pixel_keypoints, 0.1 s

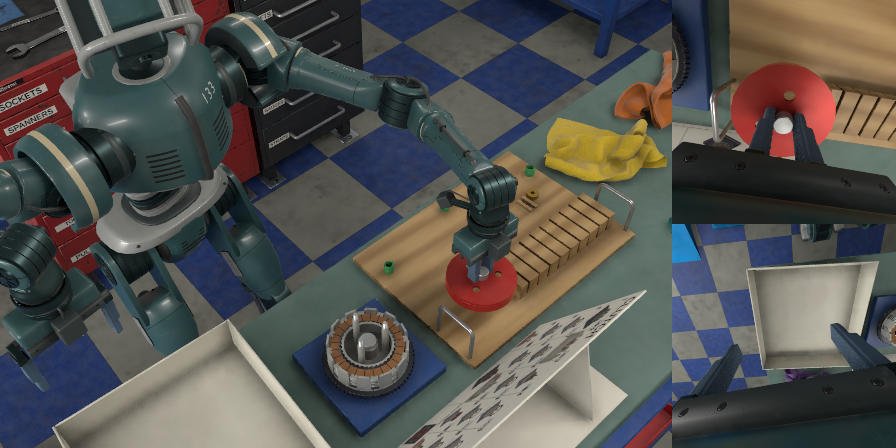R -353 176 1006, 6 66 75, 68 -57 46, 110. L 260 83 1319, 6 66 74, 80 -48 36, 23. Base. Camera 2032, -6 -66 -74

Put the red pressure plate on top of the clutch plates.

R213613500 L635487466633552465625560471 B500500500
